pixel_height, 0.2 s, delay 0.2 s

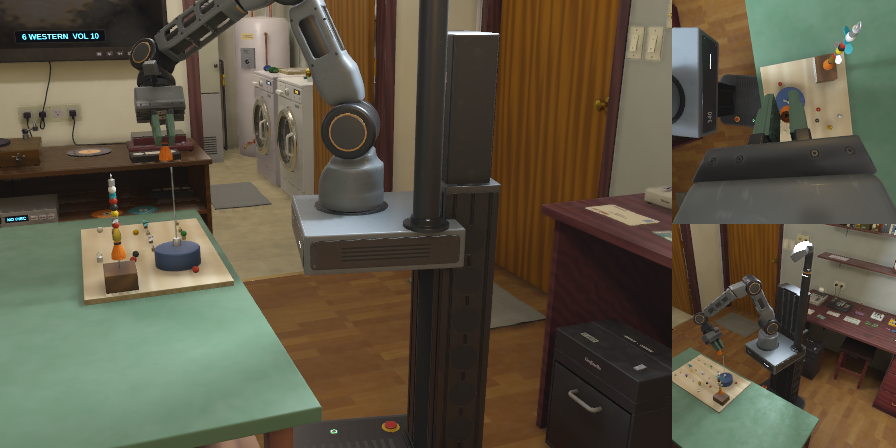R -343 238 1377, 22 75 -63, -94 0 -34, 14. Base. Camera 516, 0 29 96, 100 0 0

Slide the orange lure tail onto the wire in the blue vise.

R167139273500500500496
